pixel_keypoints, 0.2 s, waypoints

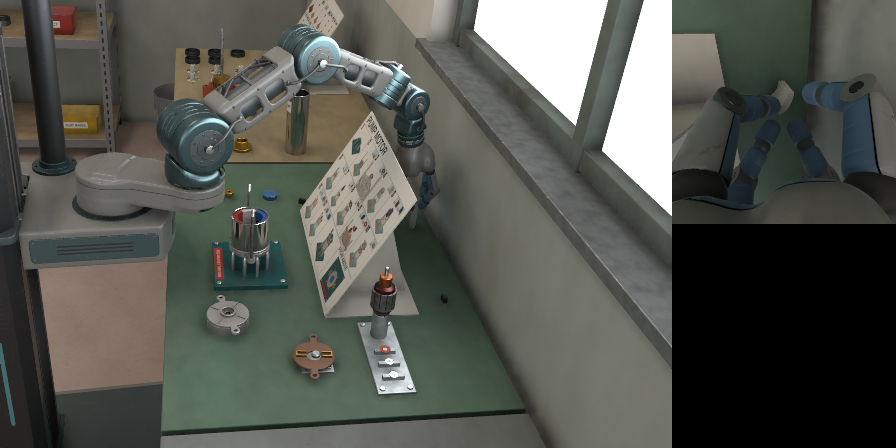R 184 -56 1801, 11 80 59, 80 28 -53, 18, tips 0 -18 157, 39 0 157, 0 18 158, -19 0 157. Base. Camera 919, 8 -86 -50

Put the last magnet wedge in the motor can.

R574400501569461502585469500t500500500i500500500m500501500r500500500 B499500500
